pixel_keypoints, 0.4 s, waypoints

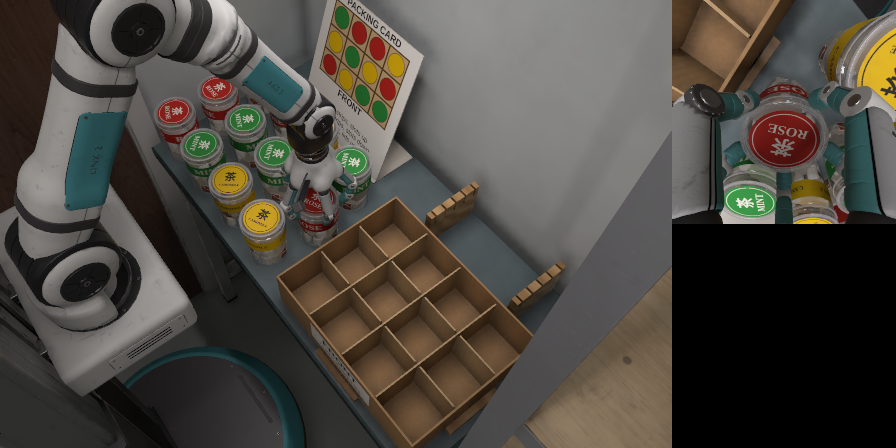R -38 -49 1217, 3 52 85, -38 -79 49, 85, tips 0 -50 147, 48 -16 147, 30 41 147, -30 41 147, -48 -16 147. Base. Camera 1155, -2 -52 -85

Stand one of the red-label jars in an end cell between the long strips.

R475384469488470475470418469t500510498i486504497m491487497r508489497l513504497 B500500500
